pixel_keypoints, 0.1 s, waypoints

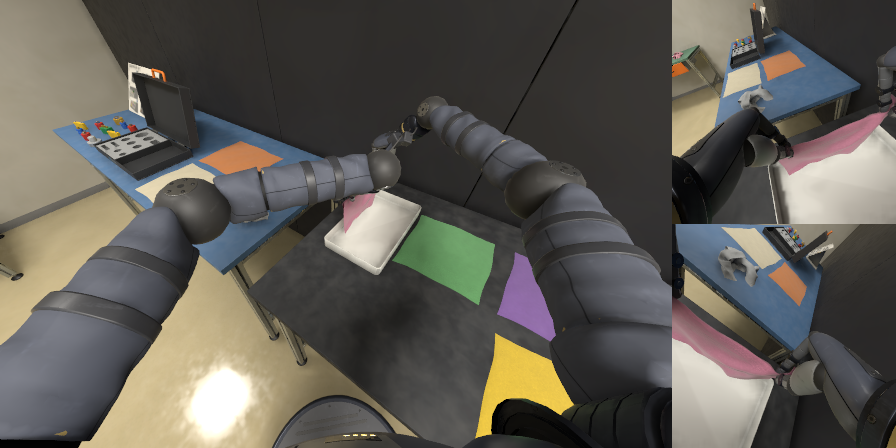R 147 -185 735, 2 64 77, -82 -43 37, 0, tips 12 40 125, 17 51 126, 6 45 63, -10 43 56, -22 41 51. L 40 -76 630, 18 41 89, 82 43 -37, 0, tips 15 -43 126, 16 -55 127, 6 -45 63, -11 -43 55, -22 -42 51. Base. Head -8 46. Camera 579, 0 -69 -72

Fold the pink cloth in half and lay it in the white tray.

R550363498547416499542413499t505522491i503479490m500500500r500500500l500500500 L508419499517460499511456499t502476491i505525489m500500500r500500500l500500501 B501500504 E504500
